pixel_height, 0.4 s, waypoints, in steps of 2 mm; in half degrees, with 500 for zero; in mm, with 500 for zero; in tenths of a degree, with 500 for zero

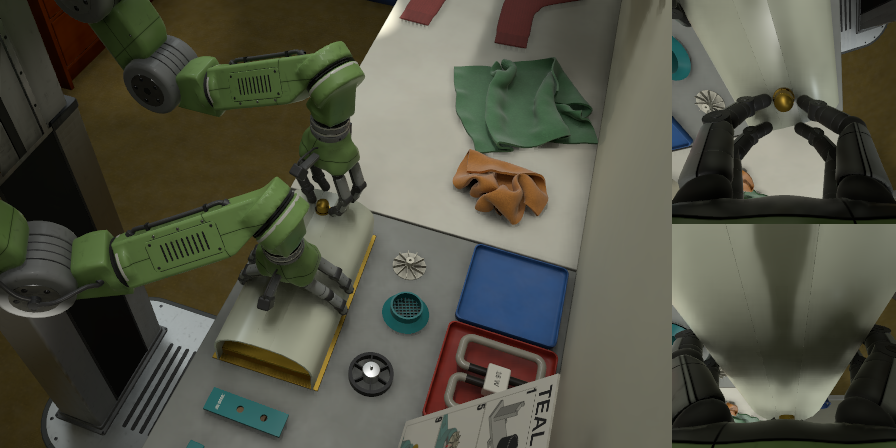R -51 879 597, 8 97 22, -95 0 32, 126, tips 19 -85 139, 18 84 139, -18 82 141, -18 -83 140. L 1 817 736, 0 100 -1, -79 0 61, 28, tips 18 22 147, 18 -22 147, -18 -21 146, -18 21 146. Base. Camera 1704, 1 77 64, 100 -2 0

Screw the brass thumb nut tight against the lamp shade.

R296284412500502500500t500526508i500454510m501431505r500576503 L320194443500404500501t500500500i500500500m500500500r500500500 B501499500
